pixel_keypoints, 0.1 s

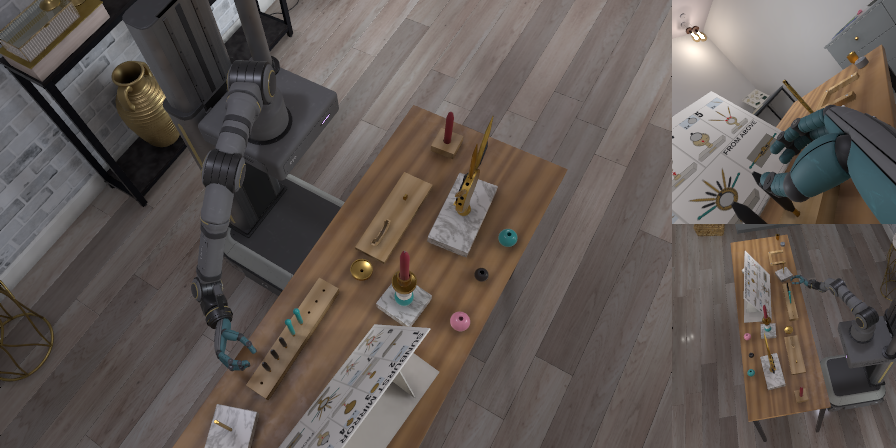R -202 306 1298, 89 35 -28, -44 81 -38, 20, tips 13 23 104, 20 55 105, 5 56 105. Base. Camera 2103, -10 -46 -88

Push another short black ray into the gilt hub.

R380672507427691508417717506 B500500500
